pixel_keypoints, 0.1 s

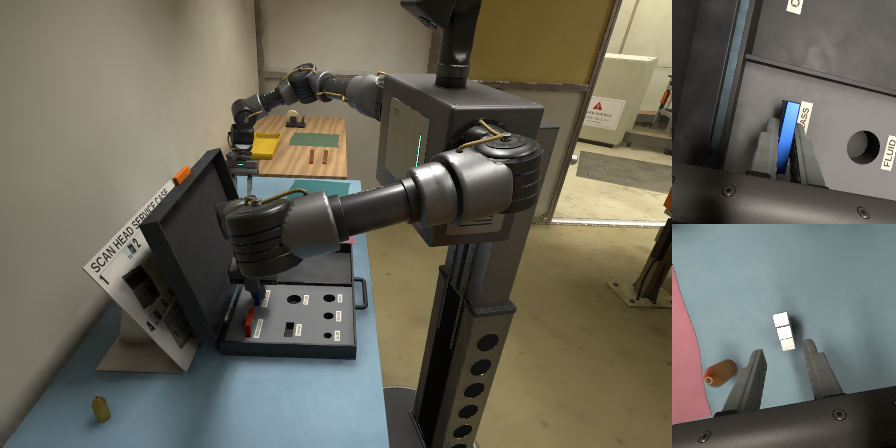R -332 -103 1439, -3 99 15, -100 -3 -2, 37. L -196 175 1031, -3 66 75, 100 3 1, 12. Base. Camera 697, 3 -88 -47

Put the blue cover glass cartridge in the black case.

R406404500 L417560500432601500413601500 B500500500
